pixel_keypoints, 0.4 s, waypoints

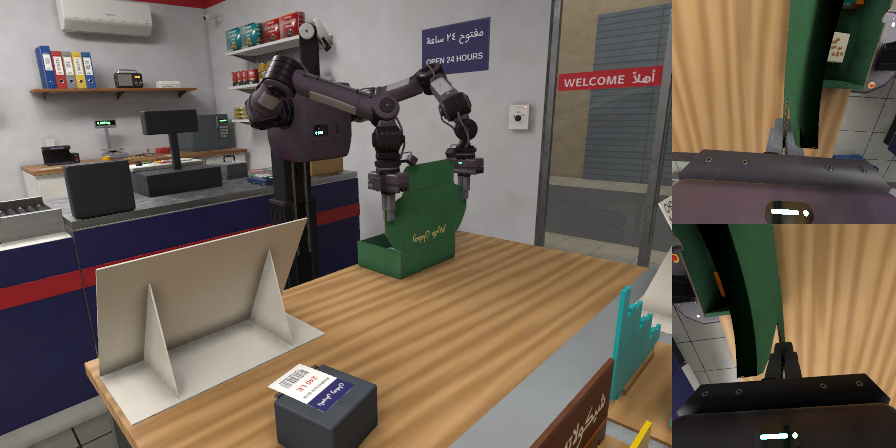R 144 -21 1209, 5 97 25, 63 17 -76, 2. L 412 -93 1431, 4 97 25, -65 -17 75, 3. Base. Camera 493, -5 -97 -25

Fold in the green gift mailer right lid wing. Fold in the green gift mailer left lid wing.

R549421504549485501551487506 L625401502622456499626456505 B500500500
